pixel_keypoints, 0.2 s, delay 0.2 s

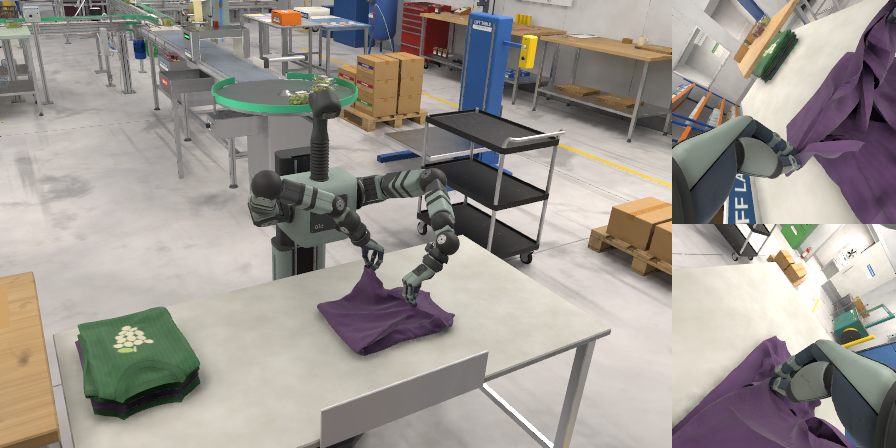R 114 138 1990, -6 91 40, 90 -13 42, 0, tips 12 35 104, 18 43 106, 2 41 105, -10 38 102. L 225 225 1817, -5 91 41, 91 -13 40, 0, tips 13 -30 106, 18 -42 105, 3 -43 107, -10 -38 102. Base. Camera 1925, 2 -90 -43

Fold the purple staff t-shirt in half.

R536511500531561500536560500t505529484i498480490m502491495r500499500 L576557500574609499571610501t504464481i498519490m501512494r500500500 B502527501
